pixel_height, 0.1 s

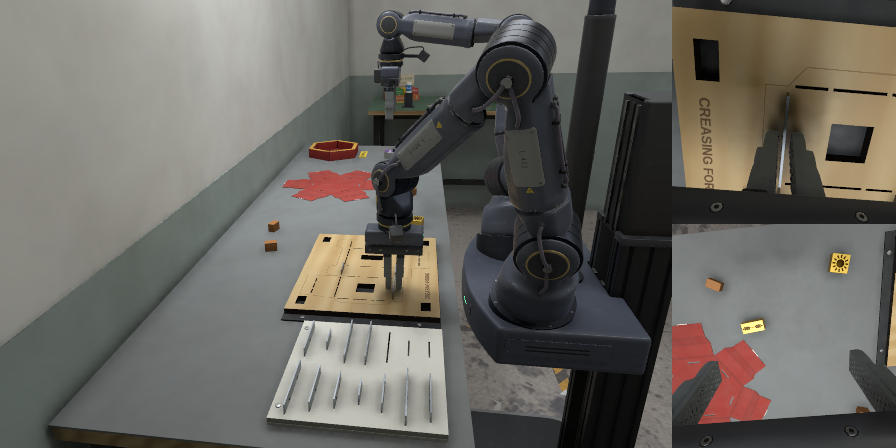R 145 236 1423, 0 100 0, -17 0 -99, 110. L 104 496 914, 0 100 0, -99 0 16, 10. Base. Camera 512, -1 37 93, 100 3 0

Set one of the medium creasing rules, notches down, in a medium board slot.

R390110276500500500500 L393282016500500500506 B500500500
